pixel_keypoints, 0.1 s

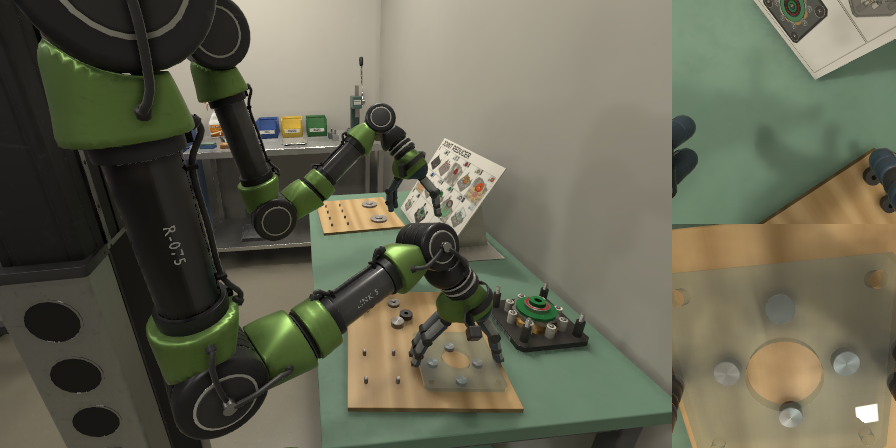R 217 237 642, 3 91 41, -100 1 4, 126, tips 0 -75 146, 12 75 146, -12 75 147. L 203 -42 924, 20 87 45, 76 15 -63, 111, tips 0 65 146, 12 -64 147, -12 -64 147. Base. Camera 515, -3 -91 -41

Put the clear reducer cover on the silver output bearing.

R628602492658686493581686493t500515505i500490503m500488504 L572409500602479497554470503t500501500i500499500m500500500 B500500500
